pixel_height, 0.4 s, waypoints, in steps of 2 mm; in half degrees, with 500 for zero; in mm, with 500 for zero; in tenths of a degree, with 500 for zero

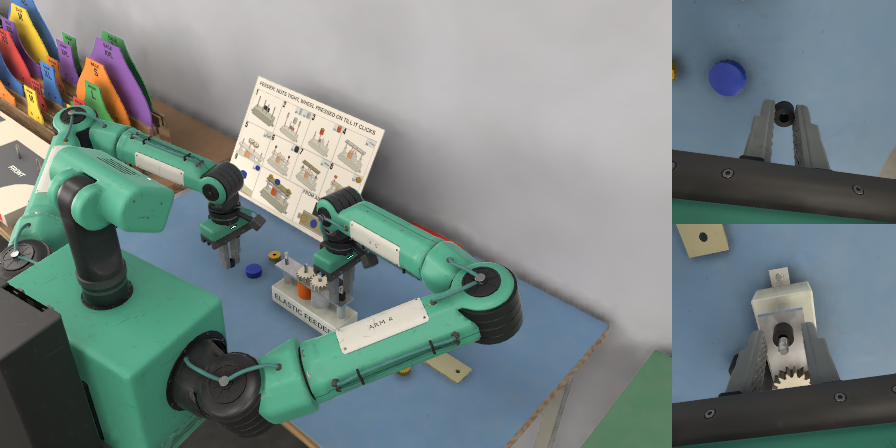R 13 959 1066, 0 100 0, -69 0 -73, 32. L -236 995 1211, 0 100 0, -69 0 -73, 17. Base. Camera 1924, 0 59 81, 100 0 0

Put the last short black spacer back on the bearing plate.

R349277504500500500532 L245234505500500500495 B500500500
